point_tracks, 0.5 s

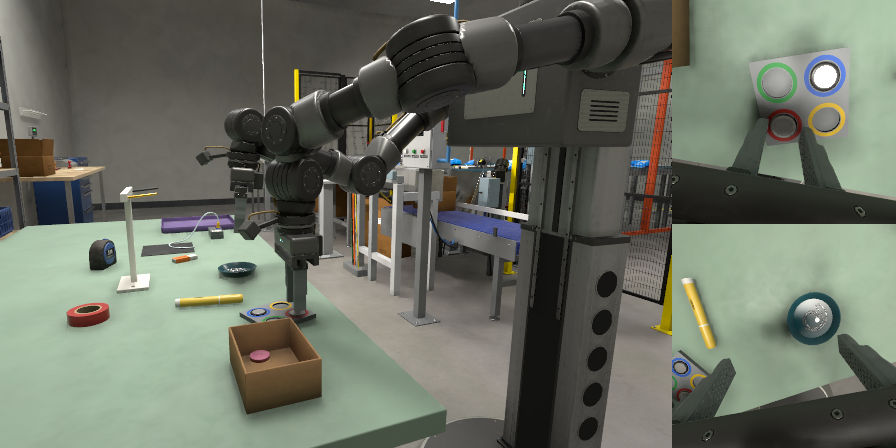R -213 -4 901, -10 98 16, -23 -18 96, 110. L -70 131 716, 0 98 18, -38 -17 91, 34. Camera 293, 1 -98 -18
0: (241.7, 166.6, 0.882)
1: (238.2, 226.8, 0.839)
2: (238.1, 216.6, 0.963)
10: (294.2, 230.7, 0.694)
11: (290.8, 293.1, 0.740)
12: (299.7, 303.4, 0.691)

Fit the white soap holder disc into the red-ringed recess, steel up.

0: (241.7, 166.5, 0.882)
1: (238.2, 226.7, 0.839)
2: (238.1, 216.5, 0.963)
10: (298.1, 186.1, 0.684)
11: (291.5, 249.5, 0.749)
12: (307.8, 262.7, 0.663)
